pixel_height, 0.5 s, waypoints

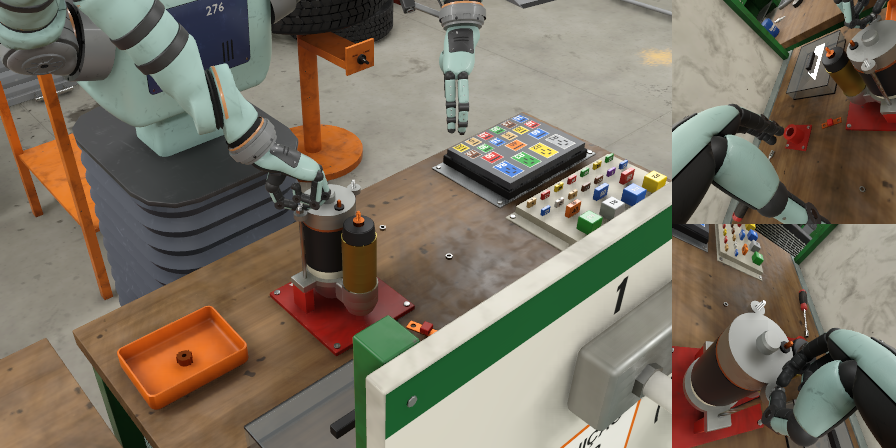R -68 614 851, 0 100 0, 99 0 -10, 1, tips 15 29 90, 16 47 92, 5 37 54. L 150 543 995, 0 100 0, 3 0 100, 81, tips 13 10 103, 18 -89 104, 3 -90 105. Base. Camera 795, -2 60 80, 100 3 0

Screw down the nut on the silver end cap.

R300212179500622500499t501507497i501492496m500500500 L452108252t500500500i500500500m500500500 B500500500
